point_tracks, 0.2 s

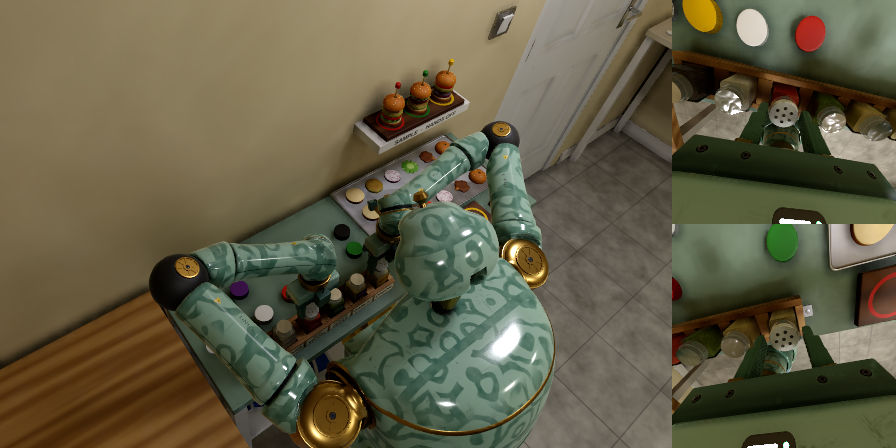R 111 98 1265, -10 62 78, 78 -44 45, 50. L -59 194 1168, -9 62 78, 79 -43 44, 43. Base. Camera 1144, 9 -62 -78
0: (388.1, 233.0, 1.172)
1: (368.9, 268.4, 1.250)
2: (389.5, 255.3, 1.281)
10: (312.6, 278.8, 1.075)
11: (320.4, 299.6, 1.182)
12: (298.3, 313.4, 1.154)
base: (0.000, 0.000, 0.000)

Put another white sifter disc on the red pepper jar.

0: (388.0, 232.9, 1.172)
1: (368.8, 268.2, 1.250)
2: (389.4, 255.2, 1.281)
10: (312.3, 278.9, 1.076)
11: (321.2, 299.1, 1.184)
12: (297.1, 314.2, 1.154)
